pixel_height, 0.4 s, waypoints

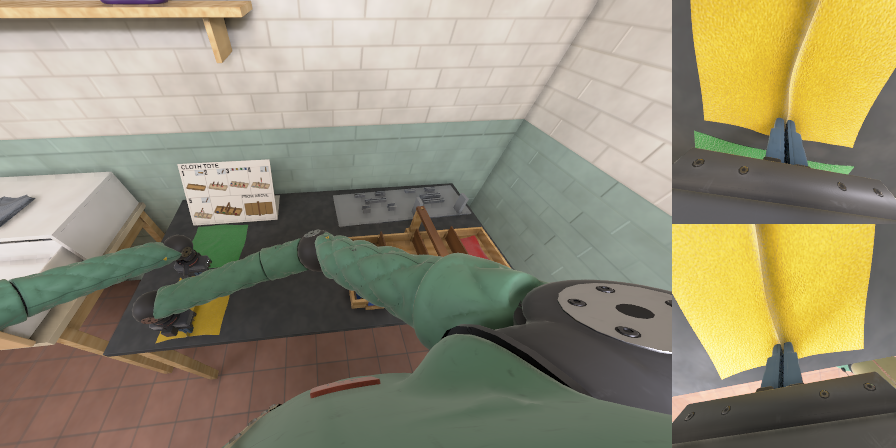R -518 847 249, 0 100 0, 99 0 11, 3. L -542 848 456, 0 100 0, -99 0 -11, 3. Base. Head -20 48. Camera 863, 1 75 66, 100 -1 0

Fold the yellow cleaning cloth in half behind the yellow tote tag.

R182325056500500500502 L199271056500500500502 B500500500
